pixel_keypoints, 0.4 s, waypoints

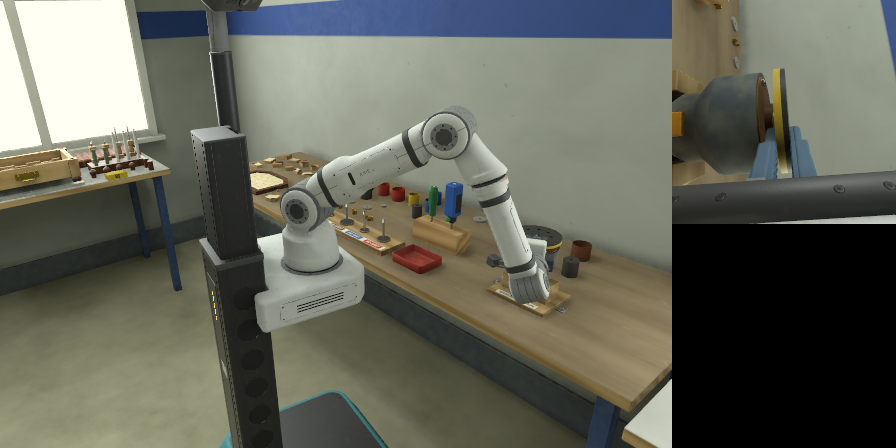R 507 51 1238, 41 -37 83, -4 -92 -39, 12. Base. Camera 1484, -4 -92 -39

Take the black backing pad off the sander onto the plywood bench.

R694559500697533498697522501 B500500500
